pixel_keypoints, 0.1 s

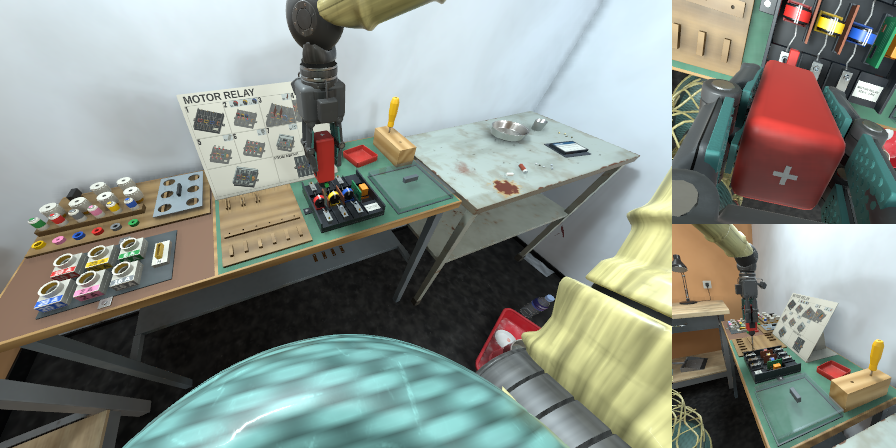R -28 -150 500, 1 68 74, 93 -27 24, 42. Camera 482, 0 -67 -74

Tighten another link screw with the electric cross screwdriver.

R483316511475405512497398507
